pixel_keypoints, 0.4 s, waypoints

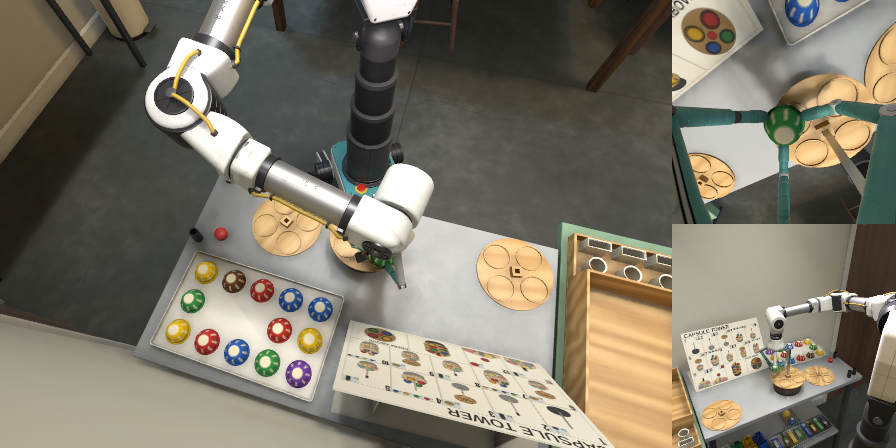R 104 78 838, 1 42 91, -25 -88 41, 49, tips 0 -30 169, 27 15 170, -27 15 170. Base. Camera 879, -1 -41 -91

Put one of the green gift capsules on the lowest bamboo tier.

R552515516549562518542530510t500506498i488495496m511494495 B500500500
